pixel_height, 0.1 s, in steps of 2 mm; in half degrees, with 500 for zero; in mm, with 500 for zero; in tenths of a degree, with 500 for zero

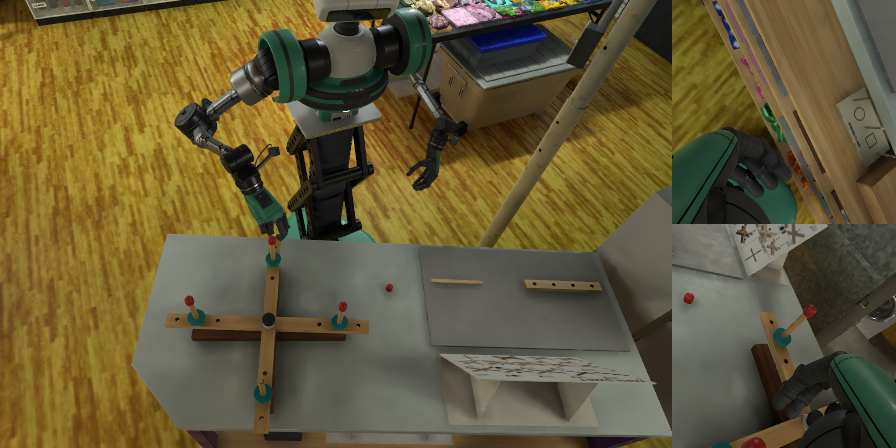R -94 973 692, 0 100 0, 72 0 -70, 40, tips 15 19 125, 23 74 126, 6 74 125, -10 40 66, -22 39 59. L 375 1162 1064, -79 42 -45, -57 -77 29, 52, tips 15 -13 124, 21 -80 125, 4 -81 125, -12 -80 121, -27 -83 110. Base. Camera 2077, 6 80 59, 100 -8 0

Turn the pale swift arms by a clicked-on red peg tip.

R271231541500500500499t500500500i500500500m500500500r500500499l500500500 L413180457t500501500i500500500m500499500r500500500l500501500 B500500500
